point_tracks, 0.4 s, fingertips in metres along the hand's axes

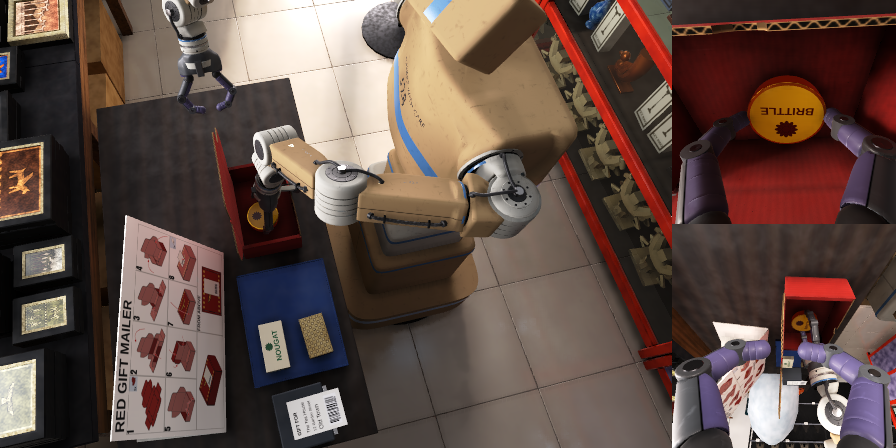R -288 -259 1148, 7 77 63, 97 -20 12, 24, tips 0 -20 130, 0 20 130. L -186 -27 1260, -21 42 88, 23 90 -38, 73, tips 0 48 146, 0 -42 147. Base. Camera 1191, 4 -39 -92
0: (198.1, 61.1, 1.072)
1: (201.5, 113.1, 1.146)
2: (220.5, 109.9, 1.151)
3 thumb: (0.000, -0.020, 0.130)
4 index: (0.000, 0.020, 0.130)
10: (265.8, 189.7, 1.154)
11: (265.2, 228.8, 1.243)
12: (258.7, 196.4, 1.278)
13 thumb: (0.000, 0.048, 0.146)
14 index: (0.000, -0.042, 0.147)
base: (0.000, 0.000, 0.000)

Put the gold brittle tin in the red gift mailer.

0: (198.3, 61.0, 1.072)
1: (201.7, 113.0, 1.146)
2: (220.7, 109.8, 1.151)
3 thumb: (0.000, -0.021, 0.130)
4 index: (0.000, 0.021, 0.130)
10: (266.6, 192.6, 1.167)
11: (265.3, 228.4, 1.259)
12: (259.9, 201.5, 1.288)
13 thumb: (0.000, 0.042, 0.146)
14 index: (0.000, -0.033, 0.146)
